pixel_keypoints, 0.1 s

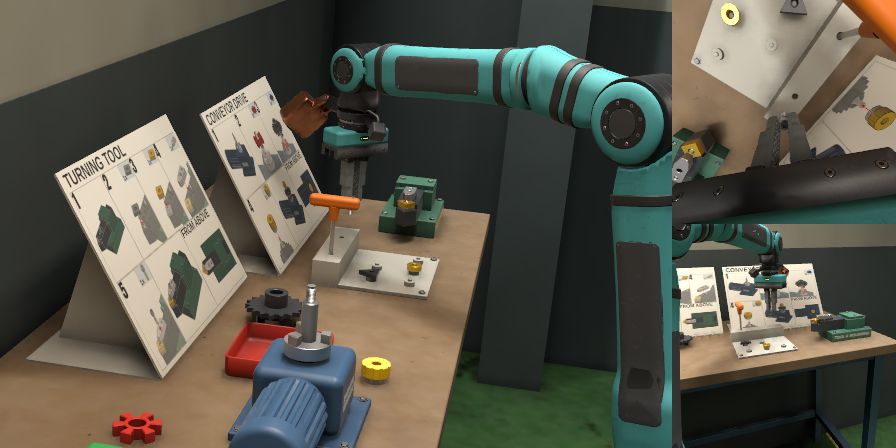R 27 -52 1977, -7 95 29, -80 12 -58, 12. Camera 643, 7 -95 -29

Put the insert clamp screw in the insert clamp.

R528343509526441508520444510
